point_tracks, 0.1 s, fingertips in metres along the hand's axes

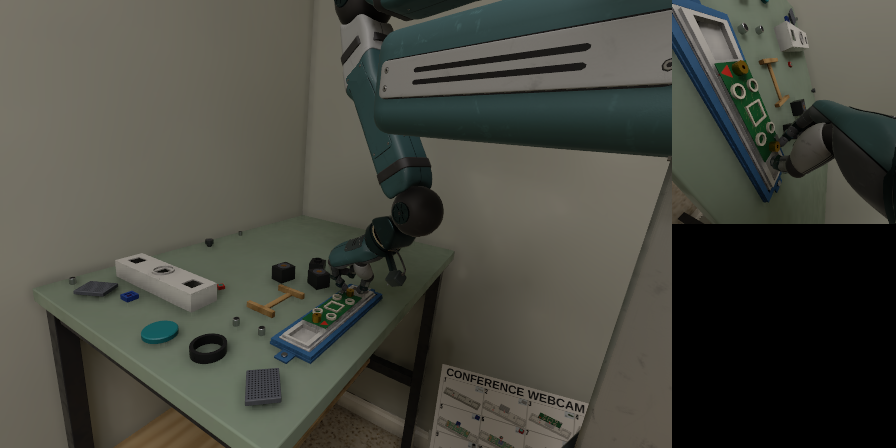R 31 126 670, 10 76 65, -92 -19 35, 7, tips 12 31 124, 15 62 125, 7 43 69. Base. Camera 1133, 8 -96 -26
0: (346.1, 243.1, 0.592)
1: (357.1, 288.4, 0.665)
2: (344.3, 285.0, 0.674)
3 thumb: (0.012, 0.031, 0.124)
4 index: (0.015, 0.062, 0.125)
5 middle: (0.007, 0.043, 0.069)
base: (0.000, 0.000, 0.000)

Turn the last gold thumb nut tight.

0: (347.5, 257.6, 0.567)
1: (355.3, 289.6, 0.662)
2: (343.9, 287.7, 0.666)
3 thumb: (0.015, 0.034, 0.124)
4 index: (0.015, 0.058, 0.125)
5 middle: (0.006, 0.044, 0.075)
